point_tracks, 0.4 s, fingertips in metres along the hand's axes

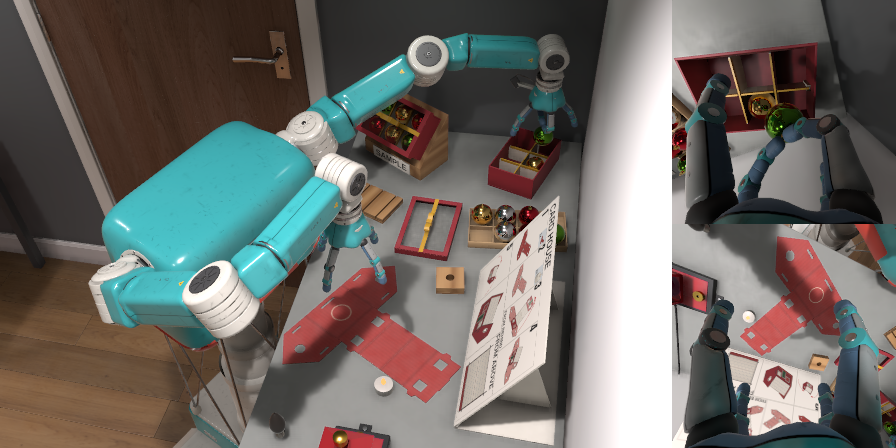R 29 72 1458, 9 71 70, 62 -59 51, 126, tips 0 -73 123, 72 0 123, 0 72 123, -72 0 123. L 513 -237 1911, 10 71 70, -10 -69 71, 3, tips 0 8 111, 75 0 122, 0 -8 111, -76 0 121. Base. Camera 1341, -9 -71 -70
0: (344.7, 215.7, 1.374)
1: (325.7, 285.7, 1.420)
2: (373.3, 237.9, 1.495)
3 thumb: (0.000, -0.073, 0.123)
4 index: (0.072, 0.000, 0.123)
5 middle: (0.000, 0.072, 0.123)
6 ring: (-0.072, 0.000, 0.123)
10: (547.4, 86.9, 1.827)
11: (541.5, 124.4, 1.919)
12: (544.2, 130.0, 1.903)
13 thumb: (0.000, 0.008, 0.111)
14 index: (0.075, 0.000, 0.122)
15 middle: (0.000, -0.008, 0.111)
16 ring: (-0.076, 0.000, 0.121)
base: (0.000, 0.000, 0.000)

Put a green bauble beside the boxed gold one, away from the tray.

0: (344.8, 215.8, 1.374)
1: (325.8, 285.7, 1.420)
2: (373.4, 238.0, 1.495)
10: (550.8, 83.6, 1.836)
11: (544.6, 121.4, 1.927)
12: (547.8, 126.1, 1.913)
13 thumb: (0.000, 0.005, 0.108)
15 middle: (0.000, -0.002, 0.107)
